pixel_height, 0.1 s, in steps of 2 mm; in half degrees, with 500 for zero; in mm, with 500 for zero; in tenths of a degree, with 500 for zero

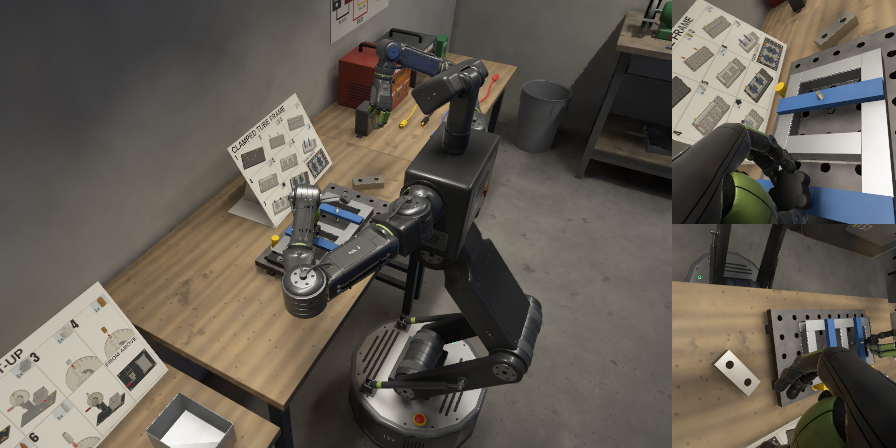R 136 818 1501, -33 89 31, 16 37 -91, 50, tips 15 14 124, 24 79 126, 7 79 126, -10 40 66, -21 39 59. L -64 948 1082, 1 100 1, 11 1 -99, 29, tips 16 -23 124, 24 -70 126, 6 -65 125, -10 -43 56, -22 -42 51. Base. Camera 1892, 0 65 76, 100 -1 0

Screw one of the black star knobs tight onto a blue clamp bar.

R374117537t500500500i500501500m500500500r500500500l500500500 L311228471500500500485t504466487i496525492m501512496r501500500l500500500 B500500500
